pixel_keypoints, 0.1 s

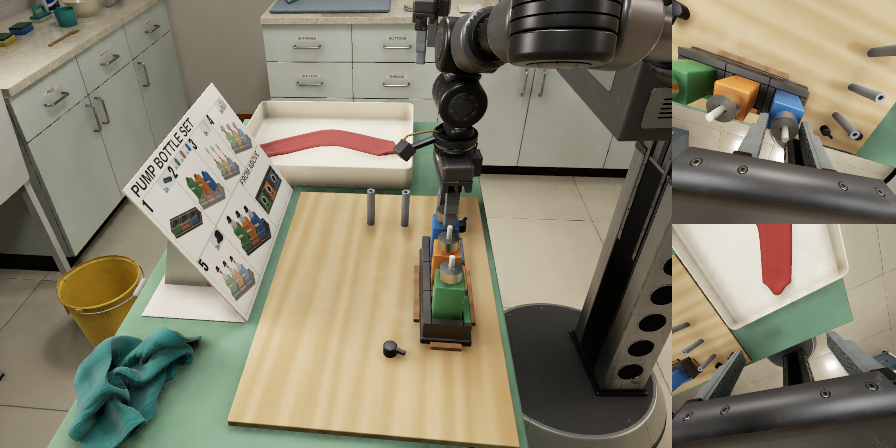R 205 -396 1201, 4 81 59, 34 -57 75, 110. L 193 -22 915, 4 81 59, 2 -59 81, 42. Camera 668, -4 -81 -59

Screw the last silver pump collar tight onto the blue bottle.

R592156500 L616388500598468496622492503
